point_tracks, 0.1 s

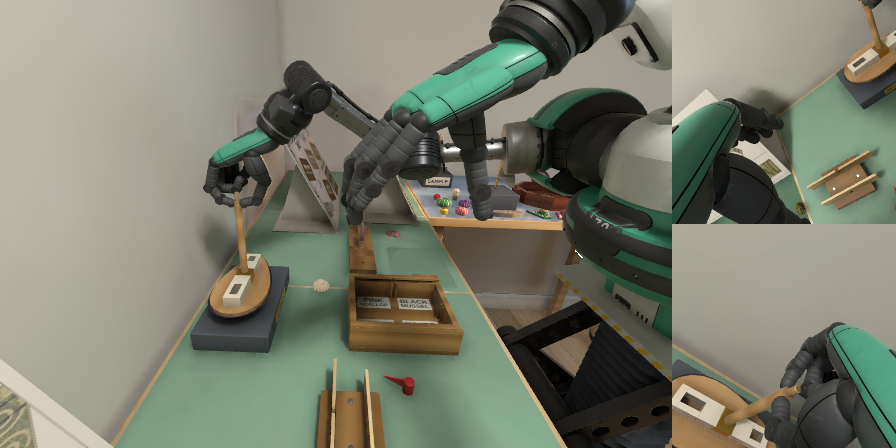R -164 -26 527, -9 91 41, -100 -9 -2, 1, tips 19 34 107, 18 57 108, 7 44 73, -10 41 65, -22 40 58. L 77 -17 294, -3 91 41, 100 4 -2, 96, tips 15 12 123, 21 -106 124, 4 -106 125, -13 -107 122, -28 -104 102. Camera 406, 3 -91 -41
0: (233.4, 133.1, 0.478)
1: (242.6, 207.8, 0.527)
2: (229.7, 206.6, 0.527)
3: (0.019, 0.034, 0.107)
4: (0.018, 0.057, 0.108)
5: (0.007, 0.044, 0.073)
6: (-0.010, 0.041, 0.065)
7: (-0.022, 0.040, 0.058)
10: (438.9, 59.2, 0.245)
11: (481.1, 207.2, 0.293)
12: (355.3, 202.7, 0.295)
13: (0.015, 0.012, 0.123)
14: (0.021, -0.106, 0.124)
15: (0.004, -0.106, 0.125)
16: (-0.013, -0.107, 0.122)
17: (-0.028, -0.104, 0.102)

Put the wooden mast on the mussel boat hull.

0: (233.4, 133.2, 0.477)
1: (243.6, 208.0, 0.526)
2: (228.8, 206.7, 0.526)
3: (0.021, 0.032, 0.107)
4: (0.018, 0.062, 0.108)
6: (-0.010, 0.041, 0.064)
7: (-0.022, 0.040, 0.057)
10: (439.3, 59.0, 0.244)
11: (481.4, 207.2, 0.292)
12: (355.4, 202.7, 0.294)
